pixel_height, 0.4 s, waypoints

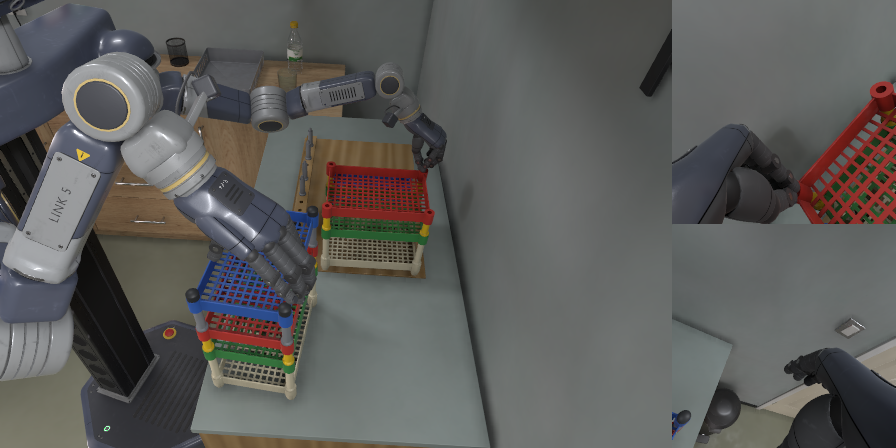R -74 420 347, 0 100 0, 95 0 -30, 96, tips 15 -12 123, 21 106 124, 4 106 125, -13 107 122, -28 104 102. L 250 704 916, 3 100 0, -95 2 31, 0, tips 13 -39 125, 21 -45 124, 4 -48 124, -12 -47 121, -28 -49 109. Base. Camera 945, 3 71 71, 100 -4 0

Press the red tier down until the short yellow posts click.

R263264524500500500500 L423159260499500503500t504483494i499505498m500503499r500500500l500500500 B500500500
